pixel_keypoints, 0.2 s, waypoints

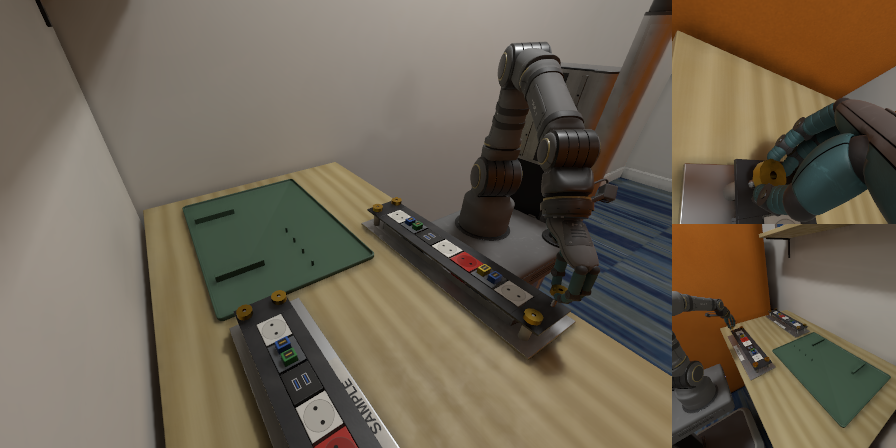R 359 104 491, 4 83 56, -15 55 -82, 19, tips 13 21 104, 18 53 105, 4 52 105. Base. Camera 453, -3 -83 -55

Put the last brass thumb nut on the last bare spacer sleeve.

R755510500719593490725610516t501508498i499494498m500498499 B500500500
